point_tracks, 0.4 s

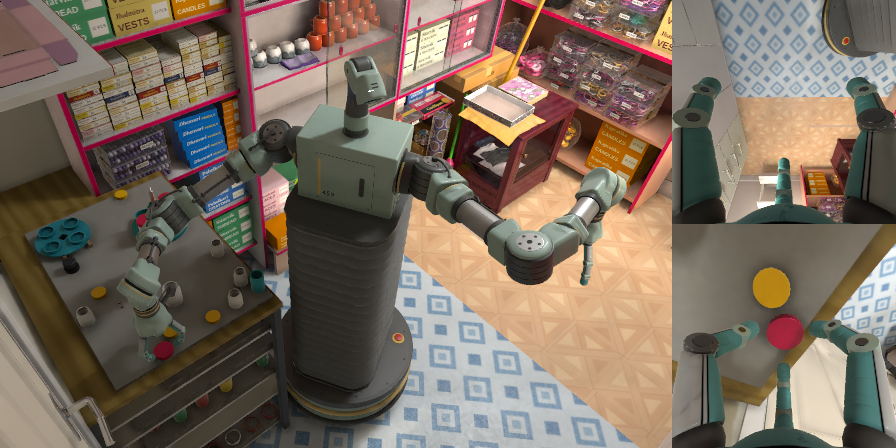R -458 311 1401, -2 71 71, 63 56 -54, 65, tips 0 -40 147, 35 20 147, -35 20 147. L 607 84 1398, -3 71 70, -94 -26 23, 142, tips 0 82 147, 71 -41 147, -71 -41 147. Base. Camera 1270, 3 -71 -70
0: (149.5, 315.2, 1.316)
1: (152.6, 331.3, 1.424)
2: (167.3, 353.4, 1.378)
3: (0.000, -0.040, 0.147)
4: (0.035, 0.020, 0.147)
5: (-0.035, 0.020, 0.147)
10: (584.0, 222.5, 1.314)
11: (535.9, 246.7, 1.417)
12: (600.4, 263.8, 1.380)
13: (0.000, 0.082, 0.147)
14: (0.071, -0.041, 0.147)
15: (-0.071, -0.041, 0.147)
base: (0.000, 0.000, 0.000)

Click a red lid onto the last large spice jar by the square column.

0: (152.1, 320.8, 1.335)
1: (154.6, 336.6, 1.442)
2: (169.2, 358.6, 1.395)
3: (0.000, -0.041, 0.147)
4: (0.035, 0.021, 0.147)
